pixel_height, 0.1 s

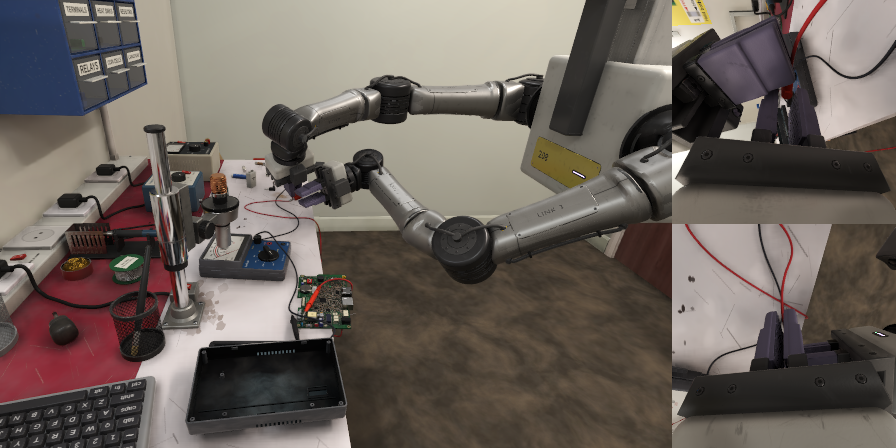R -84 345 856, 1 89 45, 84 -26 48, 5. L -53 353 820, -84 25 -49, 30 95 -2, 15. Base. Camera 438, 2 45 89, 100 -5 0

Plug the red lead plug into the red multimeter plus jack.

R291186093500500500496 L303196085500500500485
